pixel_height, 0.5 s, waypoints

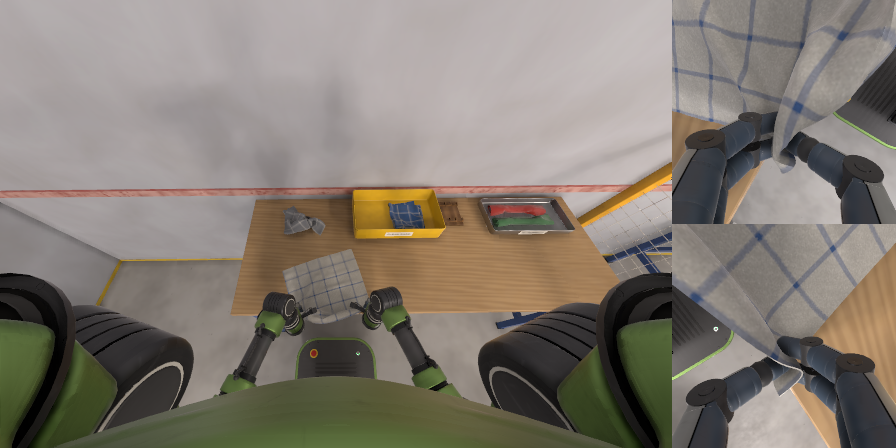R 126 931 183, 0 93 37, 37 -34 86, 0, tips 0 -2 140, 12 2 144, -12 4 144. L -143 931 162, 0 94 34, 37 31 -87, 0, tips 0 3 141, 12 -7 144, -12 -7 143. Base. Head 0 58. Camera 978, 0 85 53, 100 0 0

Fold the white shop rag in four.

R366311030495500500500t500518488i500484491m500483491 L299316028496500500500t500481488i500518491m500515493 B500500500
